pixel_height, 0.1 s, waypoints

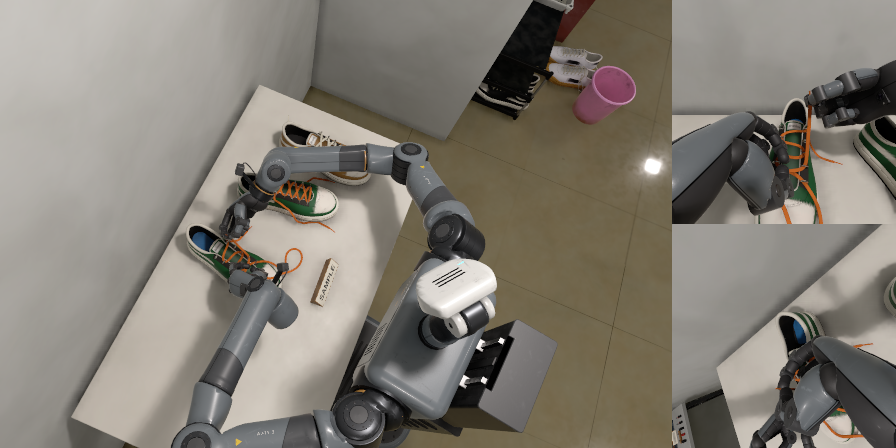R -133 1278 410, -26 13 -96, -47 84 25, 0, tips 17 40 107, 24 50 108, 6 45 63, -14 43 56. L -78 1332 352, 12 81 57, 99 -7 -11, 0, tips 17 -37 107, 25 -54 108, 6 -44 71, -13 -40 64. Base. Camera 1452, 10 93 34, 99 -11 0

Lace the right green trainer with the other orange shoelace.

R228239174500501499500t501504498i500496497m500500500r500499500 L243261134539449457503t500505501i501494501m500500504r500500502 B500500500
